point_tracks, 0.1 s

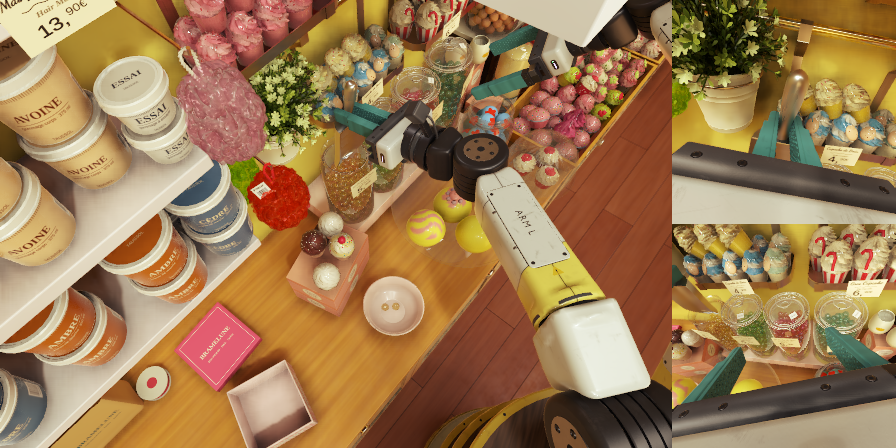R 283 -285 771, -61 6 79, 41 -83 39, 110. L 18 -197 732, -71 -45 54, 68 -65 34, 16. Camera 934, -9 -46 -88
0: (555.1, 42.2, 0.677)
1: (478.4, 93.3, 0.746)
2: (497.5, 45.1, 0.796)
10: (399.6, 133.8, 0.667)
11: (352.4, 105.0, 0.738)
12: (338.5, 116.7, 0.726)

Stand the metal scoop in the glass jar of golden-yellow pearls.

0: (555.1, 42.3, 0.677)
1: (478.4, 93.3, 0.746)
2: (497.4, 45.2, 0.796)
10: (395.8, 143.8, 0.687)
11: (347.2, 116.2, 0.754)
12: (339.6, 122.8, 0.748)
